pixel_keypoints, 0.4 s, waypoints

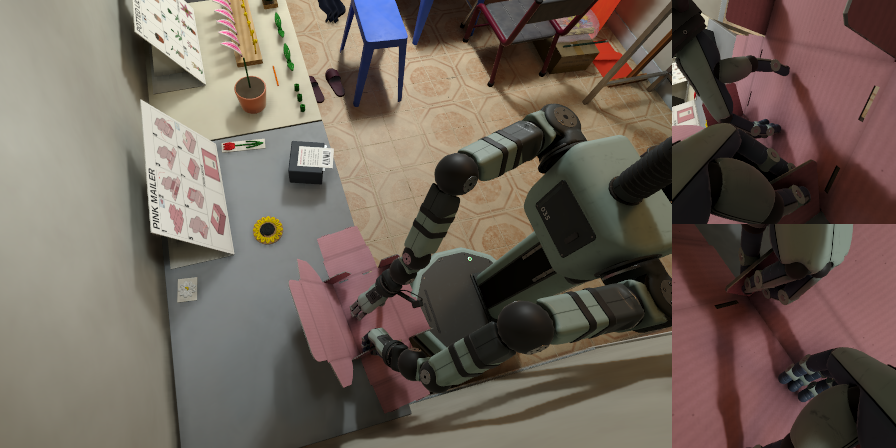R 98 250 1147, 1 43 90, -86 46 -20, 65, tips 13 1 104, 18 78 106, 4 81 105, -10 78 102. L 98 340 1074, -34 59 74, 30 81 -51, 0, tips 14 -32 104, 19 -43 106, 3 -42 104, -10 -40 101. Base. Camera 1161, 4 -41 -91

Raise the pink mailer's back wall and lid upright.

R533612508546614507518639508t500500501i500501499m498510501r500500500 L555661516537691515535680515t502484494i498513495m500502499r501501499 B500500500
